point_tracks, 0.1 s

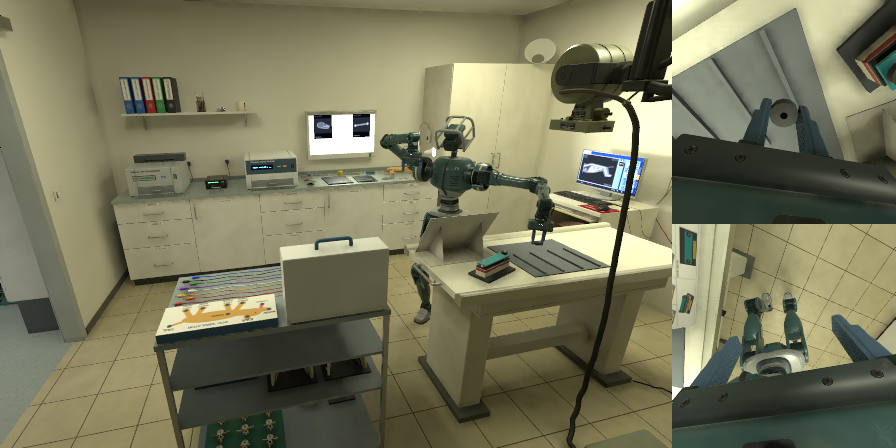R 486 -346 2266, 1 94 34, -75 -22 63, 110. L 1056 97 1841, 1 94 34, -91 -13 40, 31. Base. Camera 876, -1 -94 -34
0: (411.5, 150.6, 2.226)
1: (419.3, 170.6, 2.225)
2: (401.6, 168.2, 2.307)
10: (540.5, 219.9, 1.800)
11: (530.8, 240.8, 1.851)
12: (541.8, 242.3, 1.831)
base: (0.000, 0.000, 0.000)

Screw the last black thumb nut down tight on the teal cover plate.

0: (410.5, 150.9, 2.226)
1: (418.5, 170.9, 2.225)
2: (400.8, 168.6, 2.307)
10: (539.5, 219.9, 1.799)
11: (530.8, 240.9, 1.849)
12: (540.1, 242.1, 1.832)
base: (0.035, -0.023, -0.071)
